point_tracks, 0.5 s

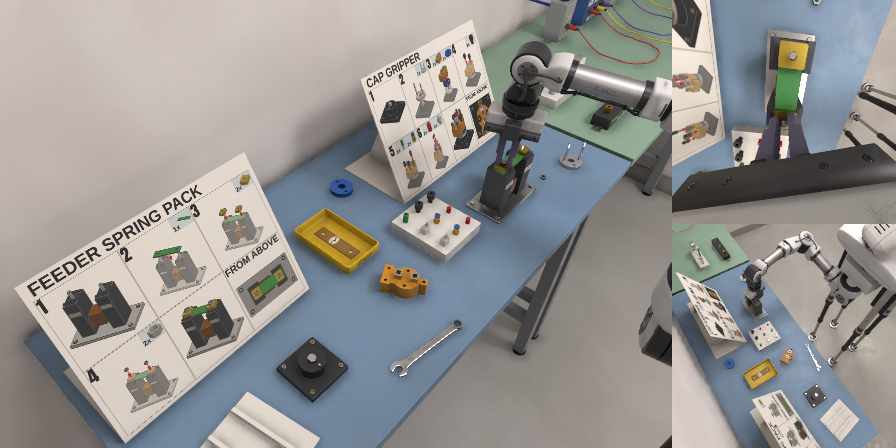R 362 -139 1185, -1 72 69, 92 28 -28, 12. Base. Camera 1736, 0 -72 -69
0: (516.9, 110.1, 1.102)
1: (496.1, 156.3, 1.190)
2: (511.1, 160.1, 1.181)
base: (0.000, 0.000, 0.000)

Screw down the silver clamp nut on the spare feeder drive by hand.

0: (517.1, 110.8, 1.102)
1: (499.9, 156.6, 1.191)
2: (507.6, 161.1, 1.180)
